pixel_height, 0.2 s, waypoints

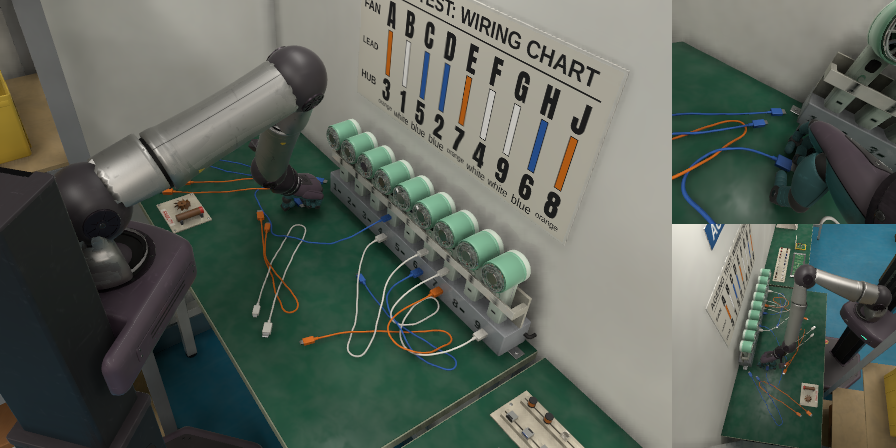R -79 904 1111, -16 96 23, 82 0 57, 16, tips 17 25 106, 17 68 108, 6 43 74, -10 40 66, -21 39 60. Base. Camera 901, 1 66 75, 100 -1 0

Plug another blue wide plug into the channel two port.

R299204000500500500493t501505500i501495500m500500500r500500500l500500500 B500500500
